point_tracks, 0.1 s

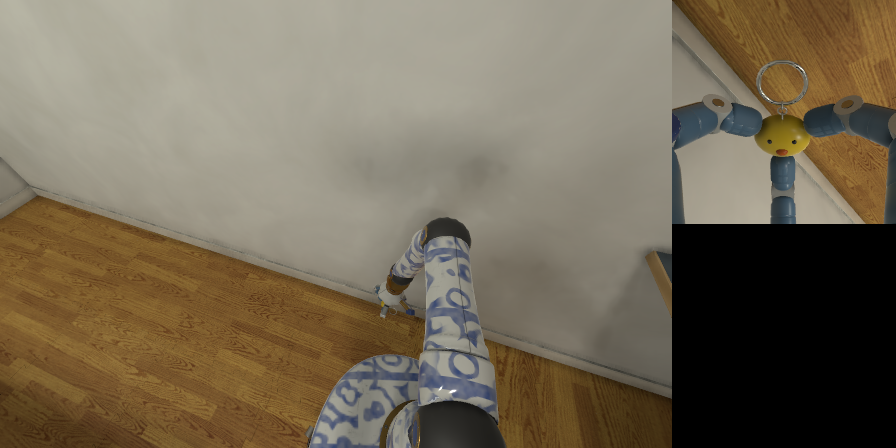R 187 305 1090, -7 60 79, -99 7 -14, 31, tips 0 -25 132, 21 11 132, -20 11 132. Base. Head 2 48. Camera 1376, 0 -67 -74
0: (391.3, 290.2, 0.994)
1: (390.6, 302.6, 1.093)
2: (377.6, 304.0, 1.086)
3: (0.000, -0.025, 0.132)
4: (0.021, 0.011, 0.132)
5: (-0.020, 0.011, 0.132)
base: (0.000, 0.000, 0.000)
head: (0.035, 0.839)

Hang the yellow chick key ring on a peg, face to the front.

0: (392.3, 286.9, 0.977)
1: (389.6, 300.1, 1.075)
2: (380.2, 301.1, 1.070)
3: (0.000, -0.023, 0.132)
4: (0.018, 0.010, 0.130)
5: (-0.018, 0.009, 0.131)
